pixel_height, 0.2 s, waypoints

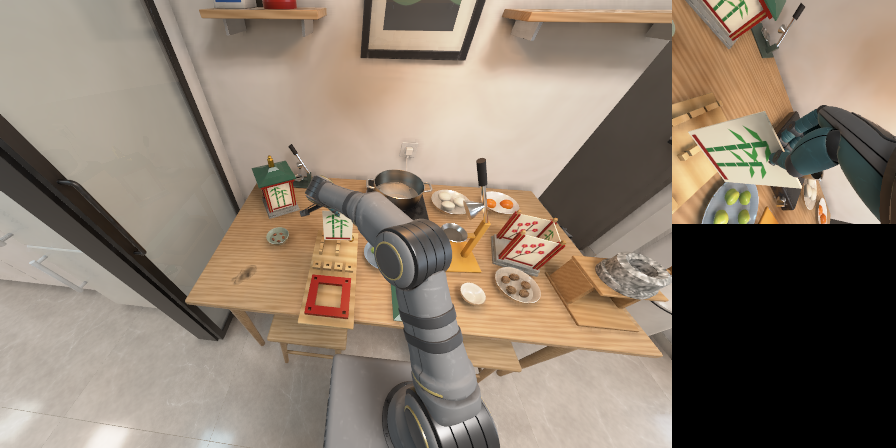R 8 532 570, 34 94 2, -5 -1 100, 0, tips 13 35 104, 20 44 105, 5 43 105. Base. Head 6 46. Camera 788, 0 72 70, 100 0 0

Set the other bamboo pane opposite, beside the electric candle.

R345208302500487500500t507539471i495480488m497478484 B500500500
